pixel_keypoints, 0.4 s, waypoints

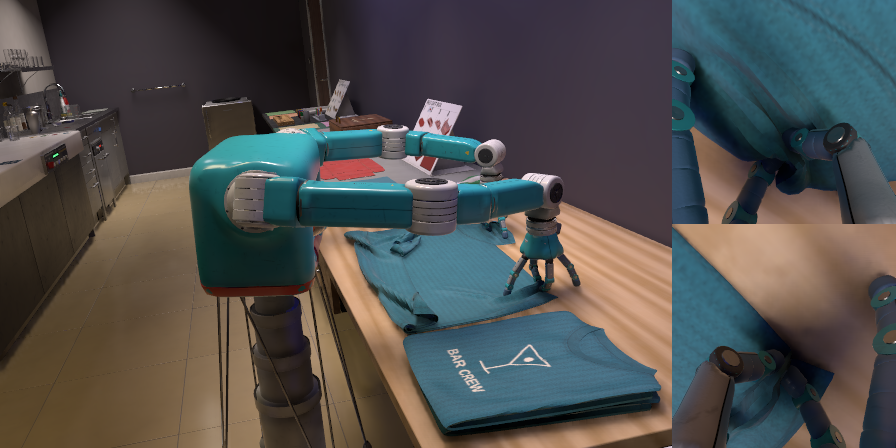R 438 136 1286, 11 95 29, 13 28 -95, 0, tips 0 -9 121, 77 0 121, 0 4 118, -76 0 122. L 441 12 1701, 10 95 28, -98 15 -15, 0, tips 0 8 120, 80 0 120, 0 -6 119, -83 0 119. Base. Camera 1357, -11 -95 -29

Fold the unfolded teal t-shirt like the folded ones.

R703514500t500522483i498500501m500472474r501500500 L653443500t500478483i497500501m500530472r500500500 B500500500
